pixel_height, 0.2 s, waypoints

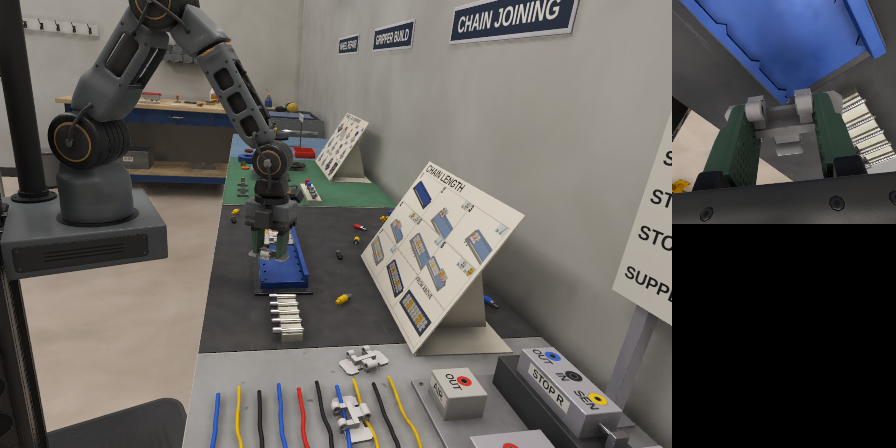R -110 361 846, 0 100 -1, 96 -1 -27, 42. Base. Camera 456, 3 33 94, 100 -8 0

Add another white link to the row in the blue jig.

R273238090501479500490 B500500500
